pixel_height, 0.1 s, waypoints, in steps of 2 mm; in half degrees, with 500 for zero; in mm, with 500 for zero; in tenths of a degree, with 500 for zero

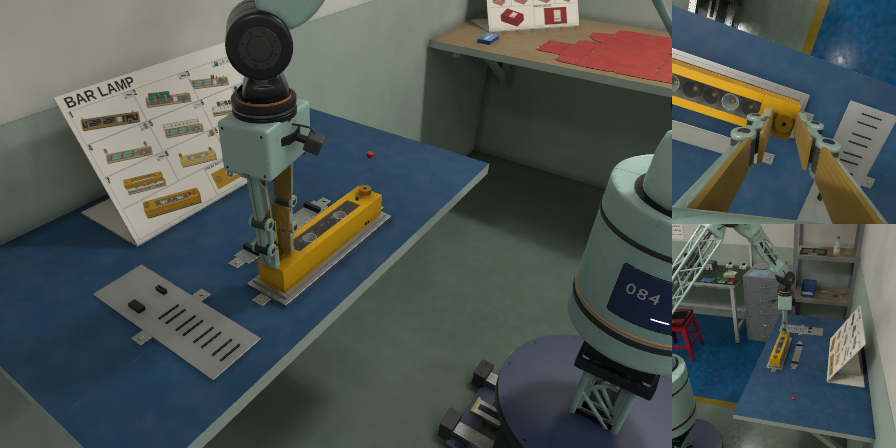R -98 539 699, 0 100 0, -44 0 -90, 33. Base. Camera 1408, 0 58 82, 100 0 0

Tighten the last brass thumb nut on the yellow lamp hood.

R275245435500500500500 B500500500
